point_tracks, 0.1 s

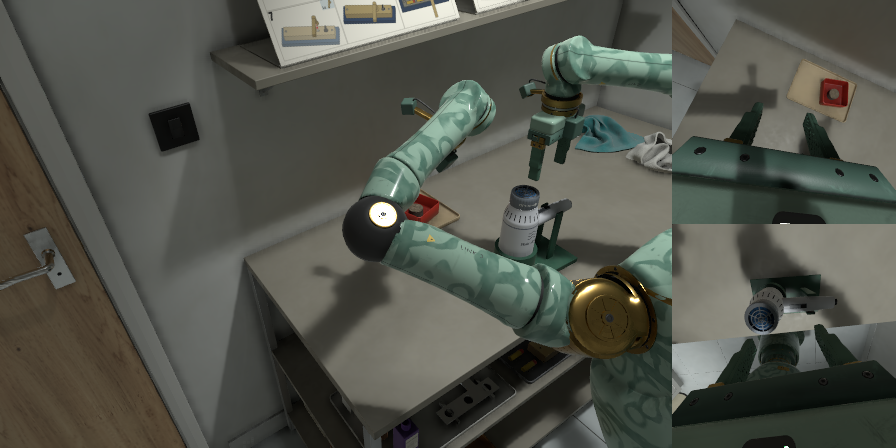R 430 -119 965, 9 80 60, 78 -43 46, 80. L 153 -103 971, -32 43 84, 73 -45 51, 56. Base. Camera 802, -8 -80 -59
0: (558.1, 108.9, 0.894)
1: (532.0, 173.8, 0.942)
2: (560.5, 155.6, 0.988)
10: (439.5, 138.6, 0.870)
11: (421.8, 165.5, 0.990)
12: (397.4, 180.3, 0.952)
base: (0.000, 0.000, 0.000)

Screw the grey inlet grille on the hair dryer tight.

0: (580.8, 103.4, 0.898)
1: (554.1, 168.4, 0.948)
2: (581.4, 149.9, 0.993)
10: (440.1, 138.3, 0.869)
11: (422.2, 165.2, 0.990)
12: (397.9, 180.0, 0.951)
